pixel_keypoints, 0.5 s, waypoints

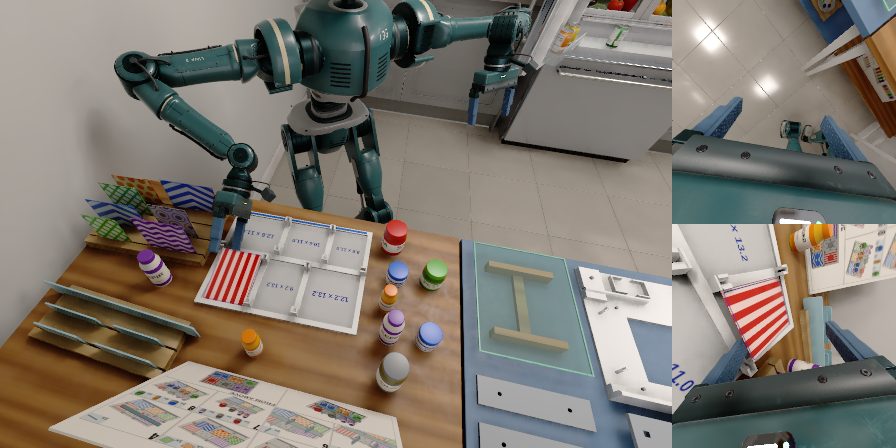R -253 52 764, -18 98 -6, -8 -7 -99, 110. L 427 -304 929, 9 81 59, -90 32 -29, 110. Base. Camera 710, 3 -62 -78

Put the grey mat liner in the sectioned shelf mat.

R403446509404523510381521511 L659268500
